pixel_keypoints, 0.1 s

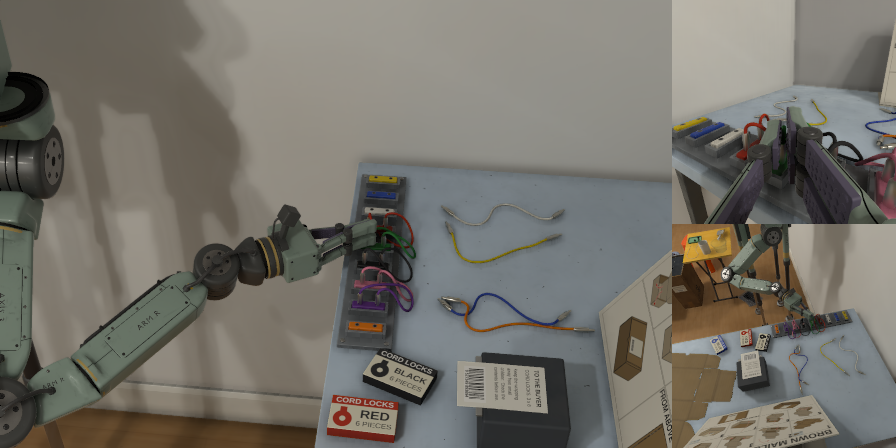R 44 11 1484, 92 -25 31, 40 59 -70, 5. Base. Camera 1015, 0 -77 -64

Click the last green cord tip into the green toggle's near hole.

R457542503522505504531521501 B500500500
